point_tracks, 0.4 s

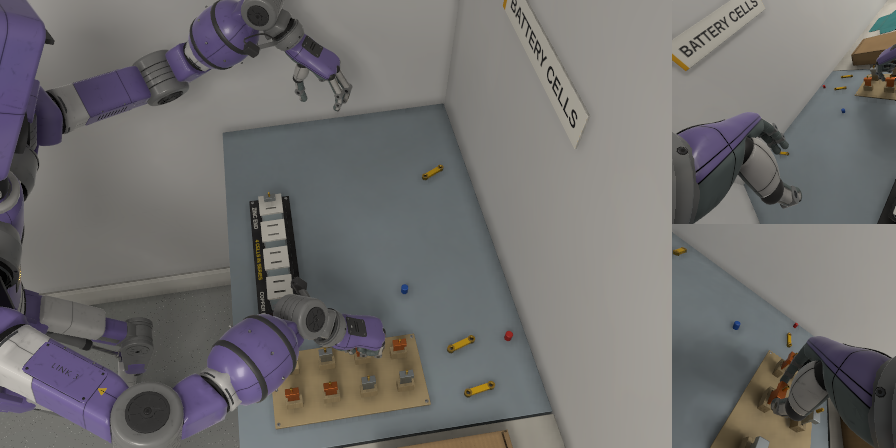R 51 237 1190, 4 58 82, 99 -14 5, 12, tips 15 27 124, 15 65 126, 7 43 74, -10 40 66. L -31 -256 1272, 4 58 82, -96 -21 20, 59, tips 15 -10 124, 24 -84 125, 7 -84 125, -10 -40 66. Base. Camera 1179, -4 -58 -82
0: (361.3, 318.2, 1.092)
1: (353.4, 347.7, 1.189)
2: (370.1, 345.1, 1.191)
3: (0.015, 0.027, 0.124)
4: (0.015, 0.065, 0.126)
5: (0.007, 0.043, 0.074)
6: (-0.010, 0.040, 0.066)
10: (315.9, 51.3, 1.175)
11: (301.6, 95.0, 1.280)
12: (338.0, 101.6, 1.265)
13: (0.015, -0.010, 0.124)
14: (0.024, -0.084, 0.125)
15: (0.007, -0.084, 0.125)
16: (-0.010, -0.040, 0.066)
base: (0.000, 0.000, 0.000)

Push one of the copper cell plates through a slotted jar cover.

0: (361.3, 315.7, 1.084)
1: (356.6, 345.1, 1.181)
2: (366.9, 343.5, 1.182)
3: (0.016, 0.039, 0.121)
4: (0.017, 0.052, 0.122)
5: (0.007, 0.044, 0.069)
6: (-0.010, 0.040, 0.061)
10: (315.8, 51.4, 1.174)
11: (301.5, 95.0, 1.280)
12: (338.0, 101.6, 1.265)
14: (0.024, -0.083, 0.125)
15: (0.006, -0.083, 0.125)
